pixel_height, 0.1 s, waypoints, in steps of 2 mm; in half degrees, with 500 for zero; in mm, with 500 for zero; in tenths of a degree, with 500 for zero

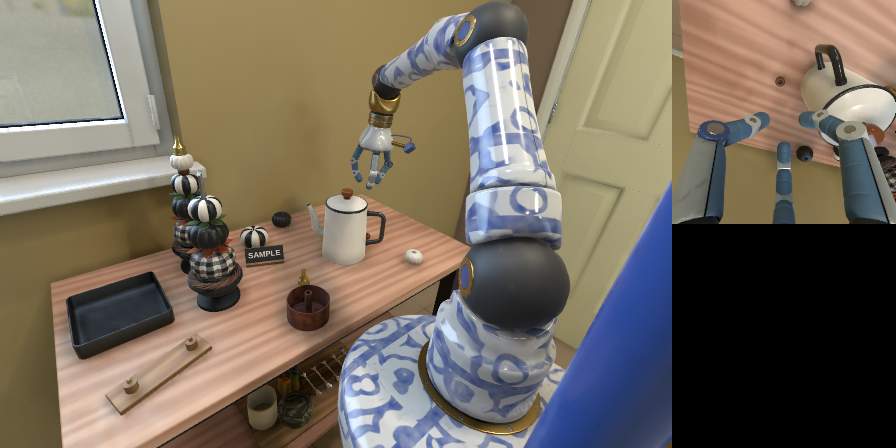R 103 313 849, -9 100 4, -87 -6 -49, 39, tips 0 -27 146, 24 14 146, -23 14 147. Base. Camera 1258, 2 47 88, 100 -4 0

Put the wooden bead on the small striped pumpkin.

R370188459501502501501t500499500i500500500m500500500 B500501500
